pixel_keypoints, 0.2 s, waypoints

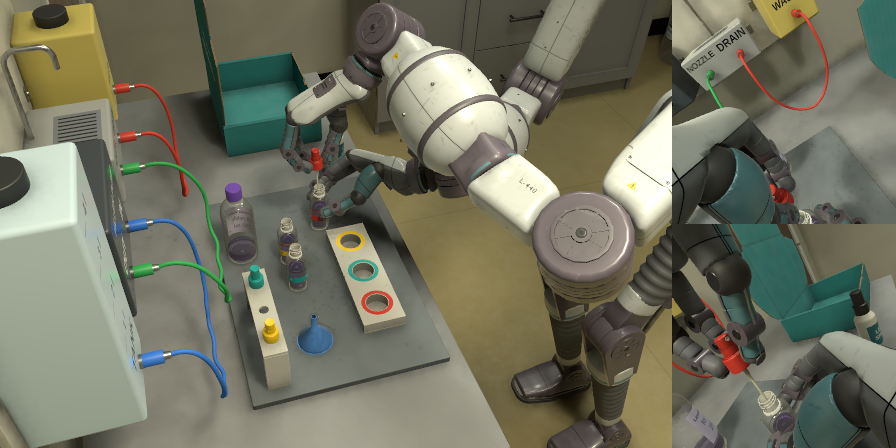R -24 -39 1284, -78 61 9, -40 -61 68, 25, tips 21 35 153, 29 81 154, 6 81 154. L -35 -117 1222, 0 74 67, 96 -18 20, 14, tips 21 -41 153, 30 -73 155, 6 -77 154. Base. Camera 901, -2 -74 -67

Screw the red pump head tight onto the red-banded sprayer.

R537405501489474504482459496t504534488i500478492m501487496 L484336519489421516478424518t501494498i500505498m500501499 B500500500
